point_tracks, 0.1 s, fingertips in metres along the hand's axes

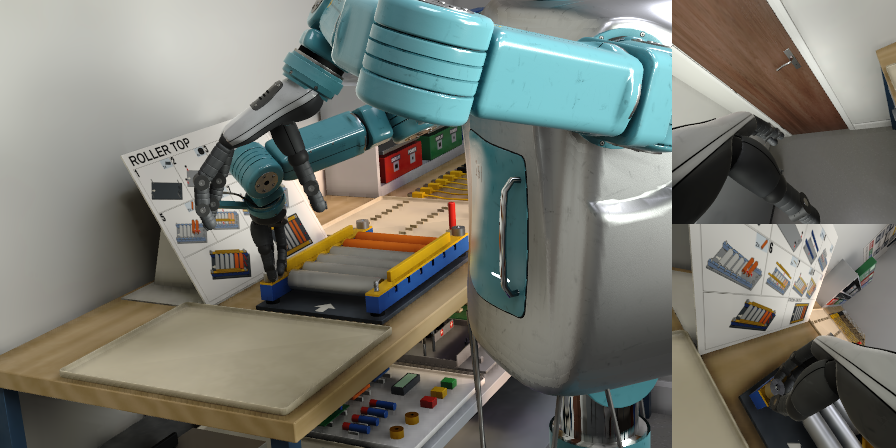R -108 78 1880, 7 97 25, 16 -26 95, 15, tips 11 31 124, 22 64 125, 4 58 124. L -76 -17 1186, 7 96 26, 98 -12 17, 96, tips 15 12 123, 21 -106 124, 4 -106 125. Base. Camera 623, -8 -96 -26
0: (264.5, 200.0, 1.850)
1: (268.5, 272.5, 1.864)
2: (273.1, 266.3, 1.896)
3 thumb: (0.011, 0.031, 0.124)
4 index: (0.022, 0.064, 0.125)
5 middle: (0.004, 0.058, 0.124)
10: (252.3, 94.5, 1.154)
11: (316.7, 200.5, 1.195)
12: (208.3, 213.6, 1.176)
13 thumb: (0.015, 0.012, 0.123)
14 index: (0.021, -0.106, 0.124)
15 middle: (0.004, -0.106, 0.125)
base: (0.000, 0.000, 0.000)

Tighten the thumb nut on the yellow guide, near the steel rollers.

0: (262.5, 200.3, 1.849)
1: (267.2, 271.4, 1.870)
2: (271.2, 267.6, 1.889)
3 thumb: (0.022, 0.044, 0.120)
4 index: (0.021, 0.054, 0.122)
5 middle: (0.005, 0.058, 0.124)
10: (251.3, 94.9, 1.155)
11: (315.8, 200.9, 1.196)
12: (207.4, 214.0, 1.176)
